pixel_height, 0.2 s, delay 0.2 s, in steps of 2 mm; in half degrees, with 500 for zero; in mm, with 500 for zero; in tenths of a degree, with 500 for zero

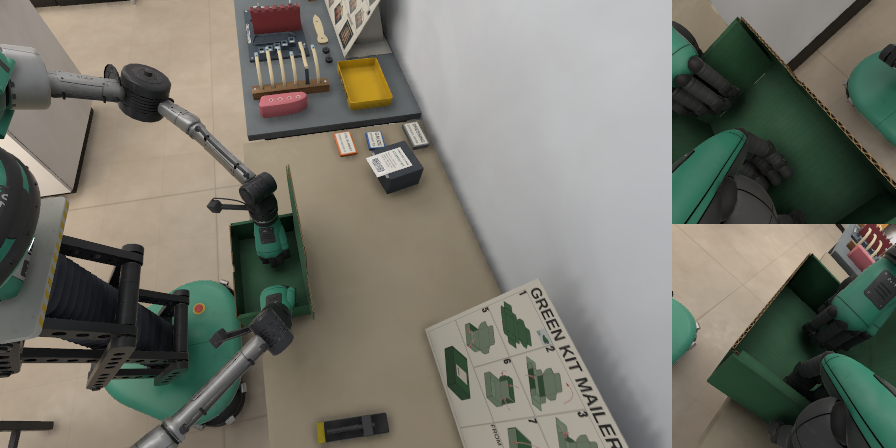R -122 816 225, 8 99 -7, -21 9 97, 20, tips 16 37 123, 21 72 124, 4 73 124, -13 71 121, -28 73 109. L -161 819 406, -4 93 35, -15 -36 92, 34, tips 15 -22 124, 21 -70 126, 4 -71 126, -13 -72 121, -28 -74 109. Base. Camera 1645, 2 86 51, 100 -2 0

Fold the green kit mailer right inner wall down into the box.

R277313414500500500480t504529486i499485496m500494498r501496500l500498500 L268247407502500501512t500501500i502476501m500500500r500500500l500500500 B500500500
